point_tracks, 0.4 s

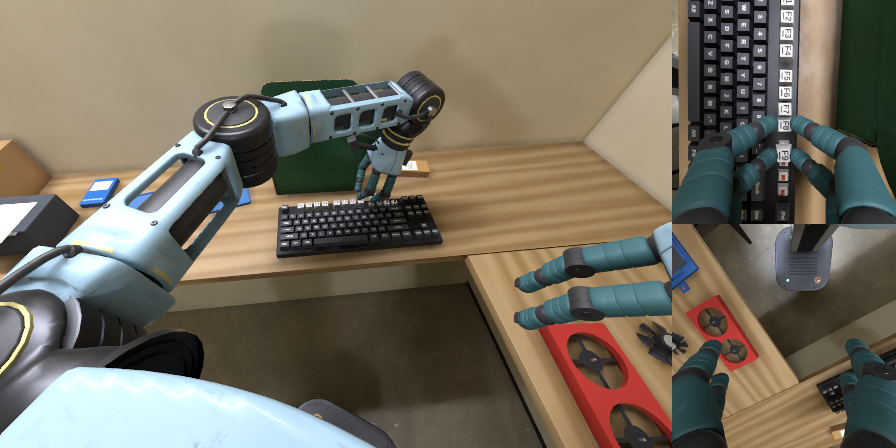R 234 88 212, 0 64 77, -91 -32 27, 112, tips 19 -66 131, 19 66 131, -19 66 131, -19 -66 131. L 72 -74 598, -31 64 71, -12 -76 64, 10, tips 19 13 131, 19 -13 131, -19 -14 131, -19 14 131. Base. Camera 1475, 0 -64 -77
0: (835.4, 246.3, 0.120)
1: (723.8, 367.1, 0.195)
2: (529.9, 297.9, 0.230)
3: (0.019, -0.066, 0.131)
4: (0.019, 0.066, 0.131)
5: (-0.019, 0.066, 0.131)
6: (-0.019, -0.066, 0.131)
10: (389.8, 147.2, 0.513)
11: (364.9, 186.7, 0.607)
12: (367.4, 195.5, 0.588)
13: (0.019, 0.013, 0.131)
14: (0.019, -0.013, 0.131)
15: (-0.019, -0.014, 0.131)
16: (-0.019, 0.014, 0.131)
base: (0.000, 0.000, 0.000)

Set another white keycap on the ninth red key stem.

0: (835.4, 246.2, 0.120)
1: (723.7, 366.9, 0.195)
2: (530.0, 297.8, 0.230)
10: (388.8, 151.4, 0.519)
11: (364.7, 189.0, 0.616)
12: (366.8, 198.2, 0.596)
13: (0.019, 0.014, 0.132)
15: (-0.019, -0.010, 0.130)
16: (-0.019, 0.010, 0.130)
